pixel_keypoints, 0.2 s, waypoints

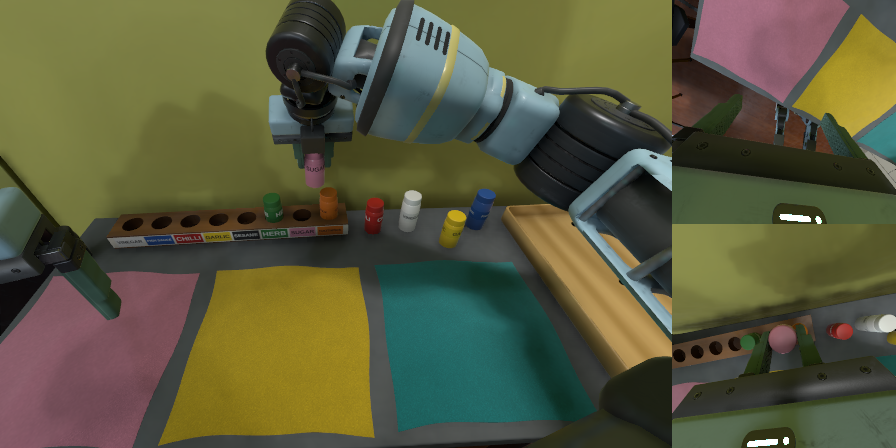R -36 -109 511, -3 38 92, 100 -6 6, 33. L -267 88 265, 0 73 68, 94 -24 25, 110. Base. Head -20 43. Camera 424, 0 -73 -68

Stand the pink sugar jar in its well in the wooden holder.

R459342527452415521479413521 L102499500 E500501
